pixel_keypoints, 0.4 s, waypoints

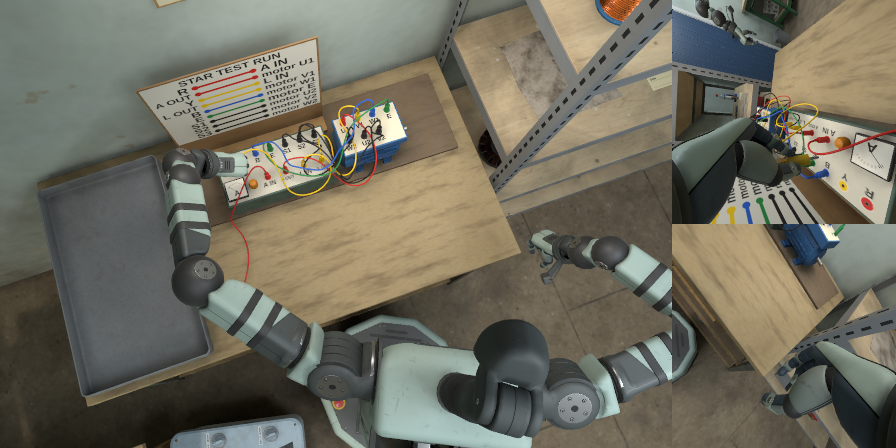R 501 83 1312, 13 52 85, -40 -75 52, 17, tips 13 18 104, 13 60 105, 5 36 63, -8 34 56. L -238 -138 1285, -3 -18 98, -100 -4 -4, 2, tips 11 -28 105, 14 -46 106, 5 -38 53, -8 -36 47. Base. Camera 2268, 0 -24 -97

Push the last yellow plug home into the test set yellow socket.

R709512500705559499694537502t500500500i500500500m501500500r500500500 L392412566396388552402388551t505477491i503521490m500500500r500500500 B500500500
